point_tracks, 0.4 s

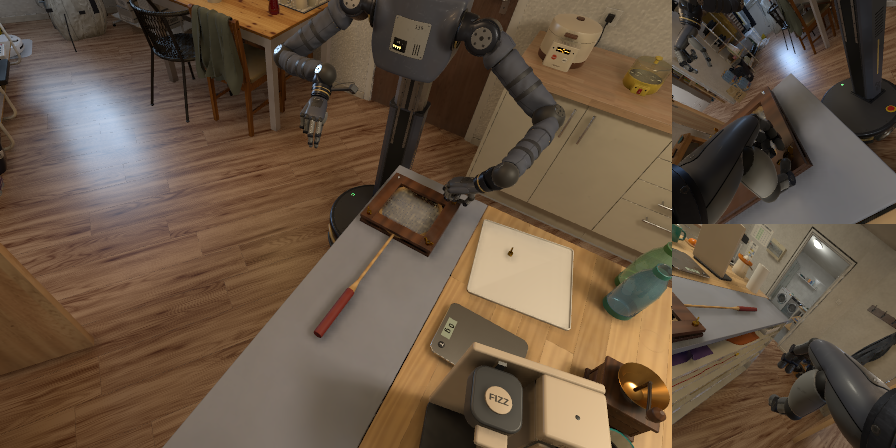R -67 -272 1276, -14 87 47, -18 44 -88, 42, tips 15 18 124, 24 75 126, 6 75 126, -10 40 66, -22 39 59. L 397 -74 1305, -6 64 76, 80 48 -34, 5, tips 18 -33 106, 18 -61 107, 6 -44 74, -10 -40 66, -21 -39 59. Base. Camera 967, 7 -64 -76
0: (319.2, 102.9, 1.219)
1: (316.8, 137.8, 1.303)
2: (312.5, 142.5, 1.248)
3: (0.015, 0.018, 0.124)
4: (0.024, 0.075, 0.126)
5: (0.006, 0.075, 0.126)
6: (-0.010, 0.040, 0.066)
7: (-0.022, 0.039, 0.059)
10: (464.6, 174.6, 1.213)
11: (456.7, 202.7, 1.300)
12: (450.0, 199.3, 1.309)
13: (0.018, -0.033, 0.106)
14: (0.018, -0.061, 0.107)
15: (0.006, -0.044, 0.074)
16: (-0.010, -0.040, 0.066)
17: (-0.021, -0.039, 0.059)
base: (0.000, 0.000, 0.000)

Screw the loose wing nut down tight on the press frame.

0: (319.2, 102.9, 1.220)
1: (316.7, 137.7, 1.303)
2: (312.4, 142.5, 1.249)
4: (0.024, 0.075, 0.125)
10: (466.2, 173.2, 1.207)
11: (458.2, 199.6, 1.301)
12: (451.2, 200.2, 1.297)
13: (0.017, -0.032, 0.106)
14: (0.018, -0.062, 0.107)
15: (0.006, -0.043, 0.074)
